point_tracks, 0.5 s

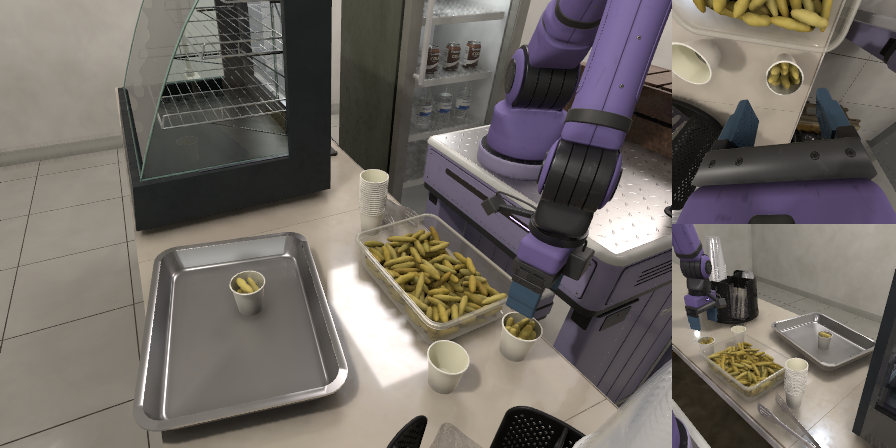R 288 96 625, -1 82 57, 71 -40 58, 72. Camera 569, 1 -82 -58
0: (559.3, 220.9, 0.556)
1: (518.9, 305.3, 0.598)
2: (547.3, 274.2, 0.652)

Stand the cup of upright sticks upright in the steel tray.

0: (545.5, 258.3, 0.592)
1: (508.3, 335.4, 0.634)
2: (536.1, 303.6, 0.688)
